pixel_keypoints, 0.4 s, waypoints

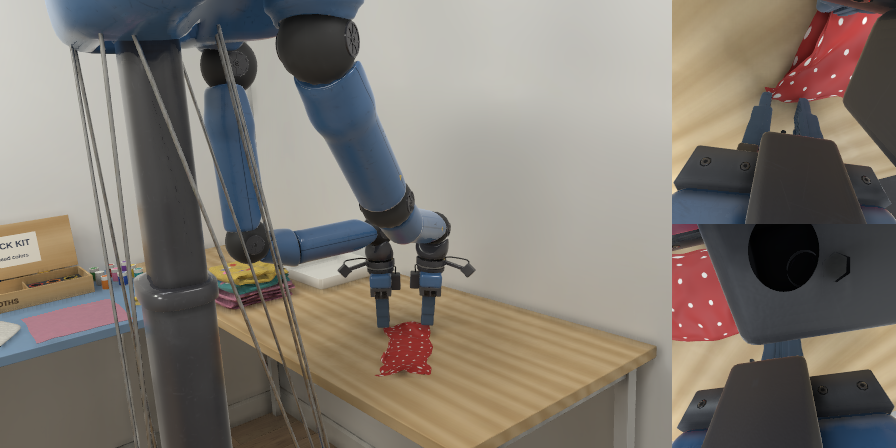R 217 226 1482, -3 98 21, 10 -21 97, 2. L 115 232 1514, 7 98 19, -11 20 -97, 28. Base. Camera 1368, -7 -98 -20

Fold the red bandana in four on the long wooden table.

R593568500590644498589637502 L543575501 B500500500
